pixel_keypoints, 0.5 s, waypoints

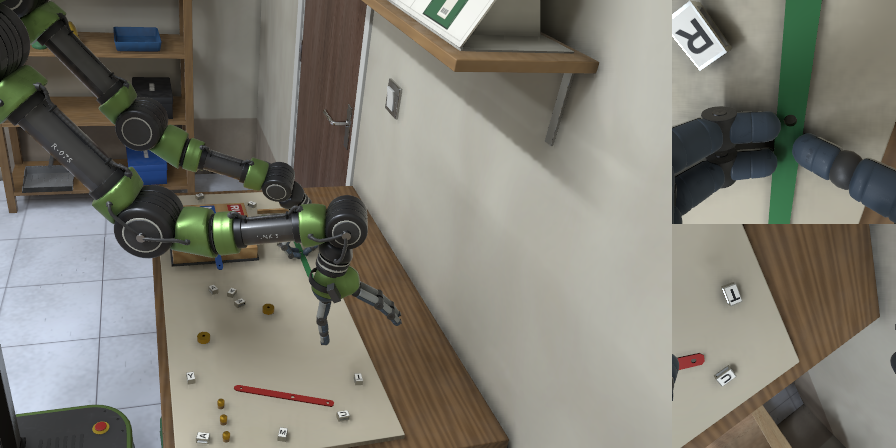R 45 197 1236, 41 79 46, 91 -34 -23, 126, tips 0 -75 146, 12 74 147, -12 74 147. L -92 84 1704, -9 86 51, 96 -6 27, 7, tips 0 13 129, 12 -11 131, -12 -11 131. Base. Camera 957, 10 -86 -51

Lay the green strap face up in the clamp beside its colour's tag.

R498582501488668500557634501 L467481496467539496460539497t500496498i500504498m500504498 B500500500
